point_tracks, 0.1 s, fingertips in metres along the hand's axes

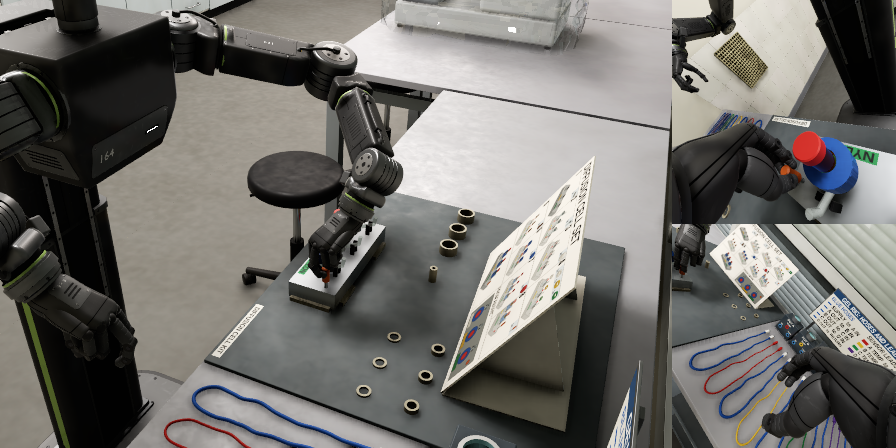R -289 157 810, -2 84 54, 99 10 -12, 42, tips 13 12 105, 20 66 105, 5 67 105, -8 33 55, -18 33 50. L -18 81 1202, -3 84 54, 81 -29 50, 5, tips 13 -30 104, 21 -46 105, 5 -49 105, -8 -35 47, -18 -35 43. Base. Camera 1602, 3 -84 -54
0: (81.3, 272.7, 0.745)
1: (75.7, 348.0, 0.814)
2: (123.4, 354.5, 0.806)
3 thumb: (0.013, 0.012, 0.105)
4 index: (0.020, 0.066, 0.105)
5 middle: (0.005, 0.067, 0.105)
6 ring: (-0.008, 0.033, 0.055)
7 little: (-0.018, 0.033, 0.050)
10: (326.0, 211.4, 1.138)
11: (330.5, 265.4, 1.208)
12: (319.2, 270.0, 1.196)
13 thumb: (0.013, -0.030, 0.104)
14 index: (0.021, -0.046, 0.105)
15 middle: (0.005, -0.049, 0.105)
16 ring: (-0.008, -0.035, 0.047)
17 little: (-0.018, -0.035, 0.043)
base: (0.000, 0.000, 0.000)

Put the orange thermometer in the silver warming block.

0: (81.4, 272.7, 0.745)
1: (75.7, 348.0, 0.814)
2: (123.5, 354.5, 0.806)
3 thumb: (0.013, 0.013, 0.105)
5 middle: (0.005, 0.068, 0.105)
6 ring: (-0.008, 0.033, 0.054)
7 little: (-0.017, 0.033, 0.050)
10: (326.5, 215.6, 1.142)
11: (329.9, 269.6, 1.212)
12: (320.9, 273.3, 1.202)
13 thumb: (0.015, -0.044, 0.100)
14 index: (0.019, -0.040, 0.103)
15 middle: (0.004, -0.042, 0.102)
